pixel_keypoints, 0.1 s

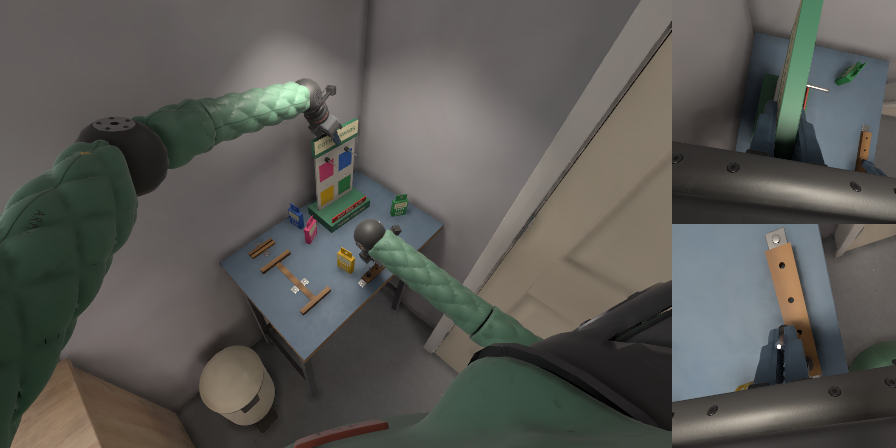R 131 116 1025, 19 41 89, 67 61 -42, 4. L -5 -280 1011, 36 31 88, 68 56 -48, 15. Base. Head -23 49. Camera 1694, 0 -65 -76

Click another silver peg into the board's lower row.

R536524505536537506538542511 L483341507499377510496373503 B500500500
